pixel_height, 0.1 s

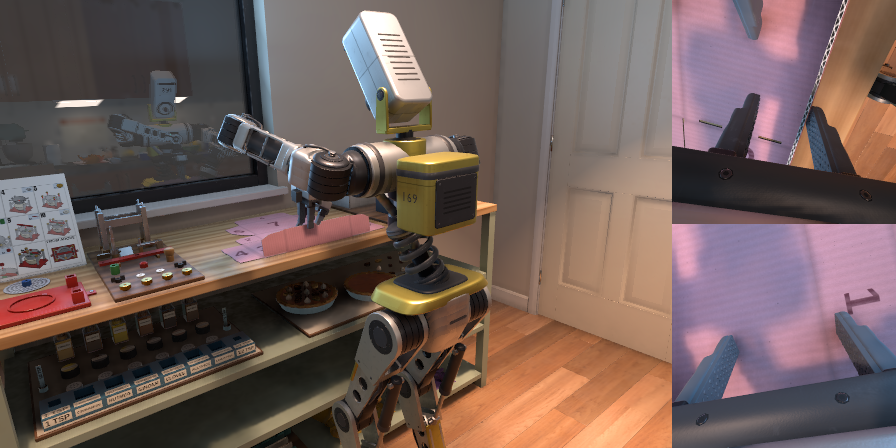R -124 435 1518, -42 86 -30, -57 0 82, 89. L -113 377 1402, -7 99 10, 57 13 -81, 44. Base. Camera 453, -1 27 96, 100 4 0

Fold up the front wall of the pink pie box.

R306234000501499498501 L302223066498500499499 B500500500
